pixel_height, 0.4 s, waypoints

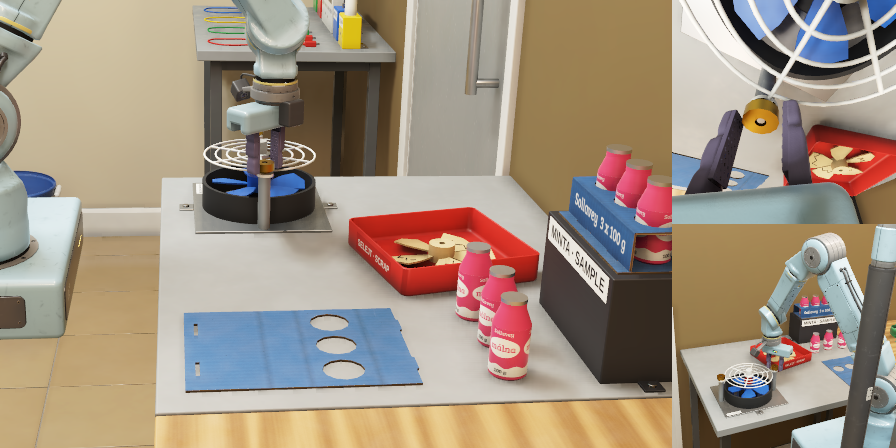R -73 468 1556, 0 100 0, 65 0 76, 36. Base. Camera 572, 1 34 94, 100 -4 0

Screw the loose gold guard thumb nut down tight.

R262158104501396500500 B500500500
